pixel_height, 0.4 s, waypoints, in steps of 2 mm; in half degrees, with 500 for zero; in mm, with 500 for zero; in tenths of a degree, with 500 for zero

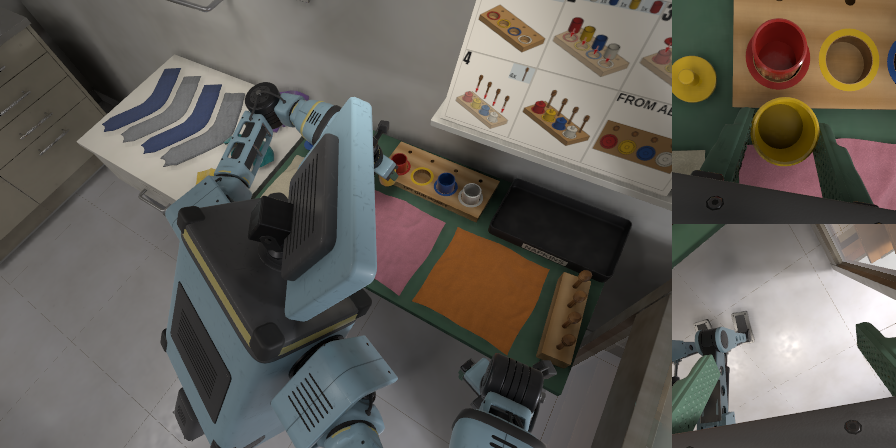R 165 878 98, 0 100 0, 59 0 -81, 110. L 9 923 705, 30 91 30, 69 1 -72, 47. Base. Camera 1813, -13 85 50, 99 15 0

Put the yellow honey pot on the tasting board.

L410172445500501500495 B500500500
